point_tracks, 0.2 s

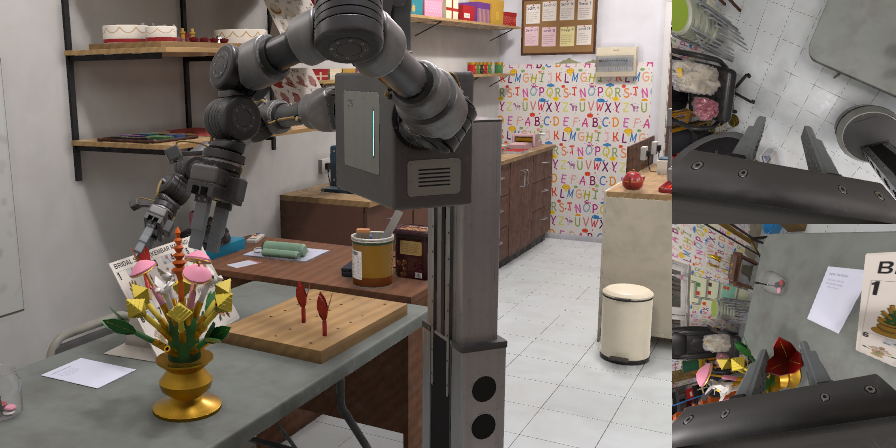R -510 75 2067, -33 81 -49, -17 46 87, 42. L -212 32 1285, -20 98 -6, 31 13 94, 51. Base. Camera 769, -2 -98 -19
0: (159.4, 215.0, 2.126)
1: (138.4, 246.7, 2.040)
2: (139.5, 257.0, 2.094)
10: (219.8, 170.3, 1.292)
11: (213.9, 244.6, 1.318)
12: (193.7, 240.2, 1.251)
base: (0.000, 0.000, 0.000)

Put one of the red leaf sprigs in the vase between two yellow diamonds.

0: (159.7, 214.9, 2.128)
1: (138.8, 247.4, 2.046)
2: (139.8, 256.1, 2.092)
10: (218.9, 170.4, 1.293)
11: (213.1, 244.7, 1.319)
12: (192.9, 240.2, 1.252)
base: (0.000, 0.000, 0.023)
